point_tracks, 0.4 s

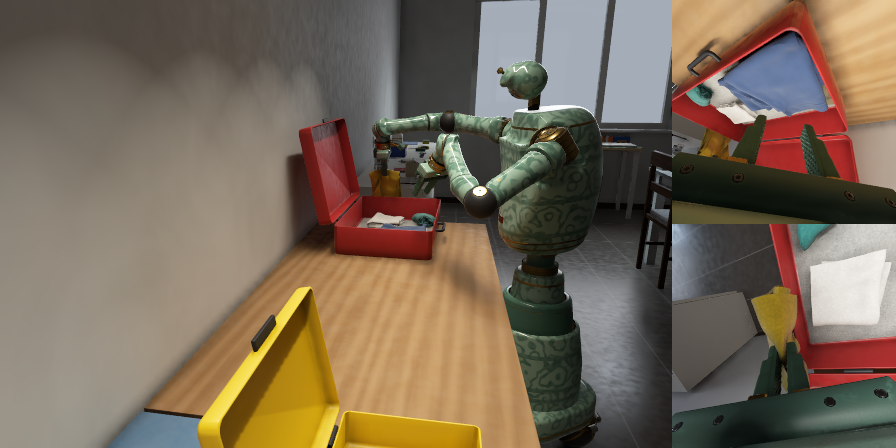R 220 -232 2389, 9 86 51, -23 51 -83, 8. L 299 -115 1863, -30 65 69, -84 16 -52, 43. Base. Camera 621, -1 -97 -26
0: (382.7, 146.6, 2.328)
1: (384.5, 170.0, 2.401)
2: (383.5, 172.8, 2.378)
10: (435.4, 165.3, 1.780)
11: (413.6, 191.4, 1.846)
12: (427.2, 189.1, 1.879)
base: (0.000, 0.000, 0.000)

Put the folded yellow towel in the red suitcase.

0: (380.8, 150.3, 2.292)
1: (383.1, 173.0, 2.370)
2: (382.2, 175.9, 2.350)
10: (435.4, 165.2, 1.779)
11: (413.6, 191.3, 1.846)
12: (427.3, 189.0, 1.879)
